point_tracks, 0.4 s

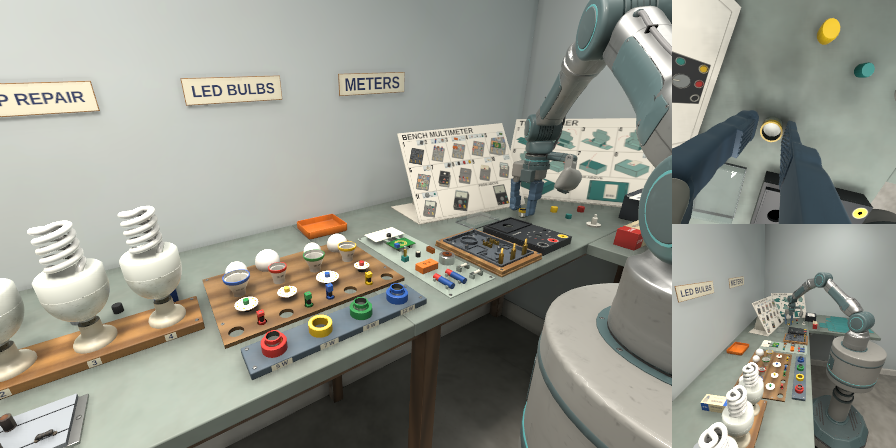R 595 -41 1007, 6 93 37, 49 29 -82, 33. Base. Camera 385, -6 -93 -37
0: (533.9, 171.5, 0.963)
1: (519.4, 207.6, 1.029)
2: (536.0, 212.1, 0.985)
base: (0.000, 0.000, 0.000)

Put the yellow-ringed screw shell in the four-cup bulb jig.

0: (533.3, 172.9, 0.965)
1: (518.7, 208.8, 1.031)
2: (535.3, 213.4, 0.988)
